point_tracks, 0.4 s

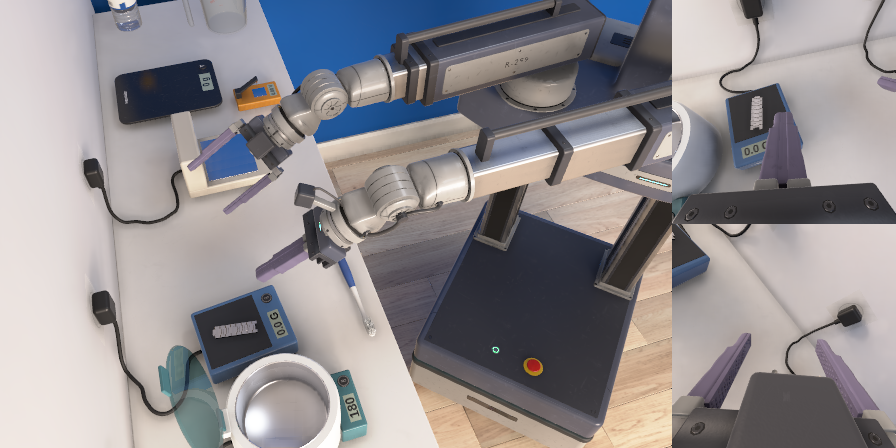R -203 -63 1007, -78 59 24, -62 -78 -11, 80. L -108 73 922, -77 48 42, -15 -77 62, 0. Camera 1681, -1 -62 -78
0: (266.5, 140.2, 0.978)
1: (231.5, 208.5, 1.012)
2: (192.7, 161.2, 1.001)
10: (324.3, 233.7, 0.872)
11: (263.6, 266.0, 0.929)
12: (264.6, 276.8, 0.916)

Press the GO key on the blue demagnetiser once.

0: (267.3, 144.3, 0.986)
1: (232.4, 211.9, 1.020)
2: (193.9, 164.9, 1.009)
10: (324.4, 237.9, 0.879)
11: (264.1, 269.6, 0.935)
12: (265.1, 280.4, 0.923)
